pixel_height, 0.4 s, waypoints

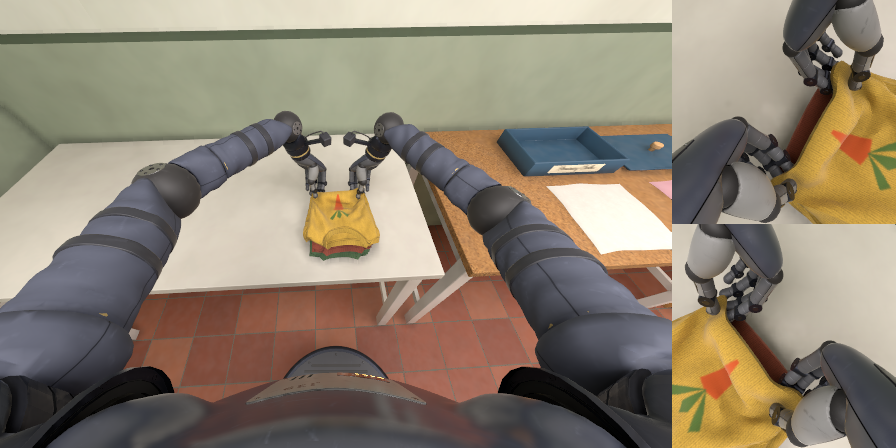R 69 525 491, -2 85 -53, -43 47 77, 5, tips 17 41 122, 21 61 125, 4 62 125, -13 58 122, -28 59 109. L -62 527 494, -2 85 -53, -48 -47 -74, 3, tips 15 -42 122, 21 -60 125, 4 -61 125, -12 -56 122, -28 -58 110. Base. Head 0 54. Camera 599, 0 81 58, 100 0 0

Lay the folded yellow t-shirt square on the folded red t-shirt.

R357193071500500500495t500510496i500492498m500498499r500500500l500500500 L316193069500499500497t502491496i500508497m500503498r500500500l500500500 B500500500 E500500
